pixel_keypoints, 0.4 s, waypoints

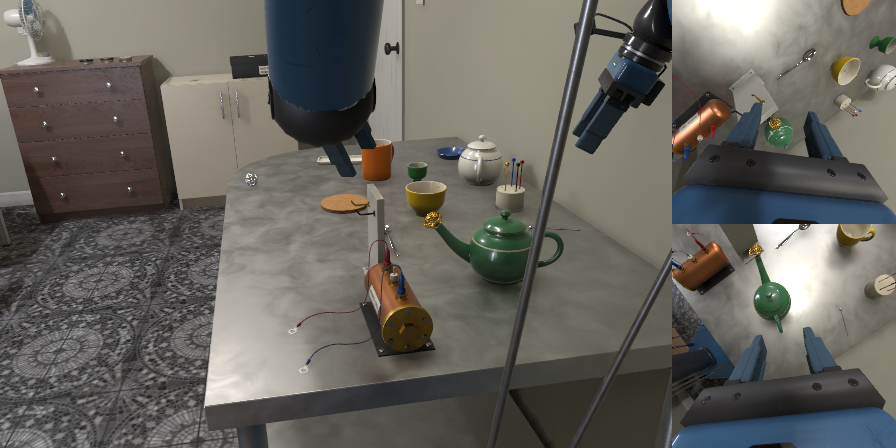R 381 -133 848, -36 78 52, 30 -43 85, 53. L 34 -113 921, 41 70 58, 49 -71 51, 60. Base. Camera 457, -5 -92 -38

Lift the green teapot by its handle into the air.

R788254504743372491733356490 L501299532546366518529410512
